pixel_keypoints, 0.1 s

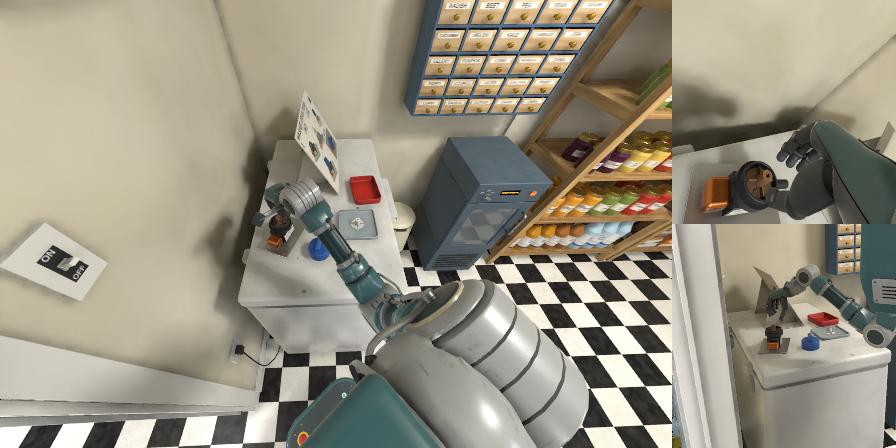R -179 -37 694, -14 46 88, -62 -73 29, 34, tips 15 22 125, 21 71 126, 4 71 125, -13 71 122, -28 73 109. Base. Head -40 50. Camera 652, 0 -64 -77

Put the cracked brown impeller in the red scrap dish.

R434441538444488519437476524t500501500i500499500m500499500r500500500l500500500 B500500500
